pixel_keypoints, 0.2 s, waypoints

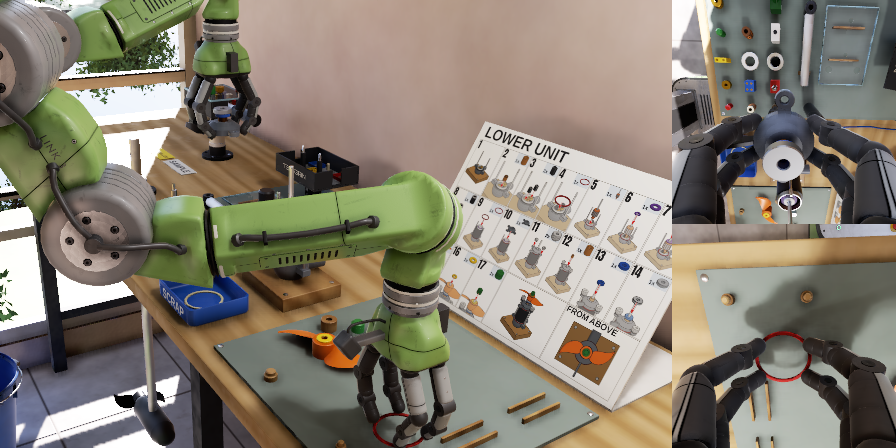R 73 223 834, -4 92 38, -54 -34 77, 35, tips 19 -25 146, 18 26 147, -18 26 147, -18 -27 147. L -197 -170 1277, -4 92 39, 83 -19 52, 42, tips 18 29 146, 18 -29 147, -18 -30 147, -18 30 146. Base. Camera 555, 4 -92 -38

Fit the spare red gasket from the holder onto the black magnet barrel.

R567643507571793514549764500t500507498i500488496m500488496r500513496 L385250500400350497375356502t500492498i501512498m501514497r501486497 B500500500
